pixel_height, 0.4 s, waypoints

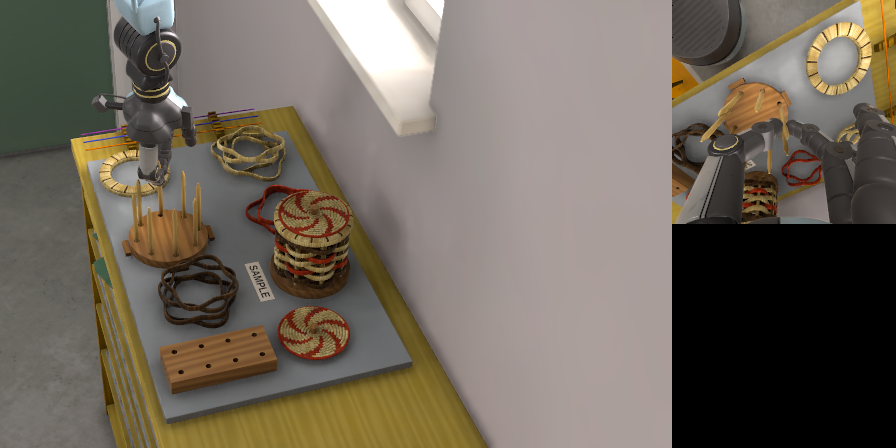R -229 1179 1496, 1 99 10, 17 -10 98, 1, tips 0 -13 175, 30 99 175, 0 12 177, -30 95 176. Base. Camera 1315, 4 65 76, 100 -7 0

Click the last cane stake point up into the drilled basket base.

R158174126500500500499t500519490i500500500m500469483r500500500 B500500500
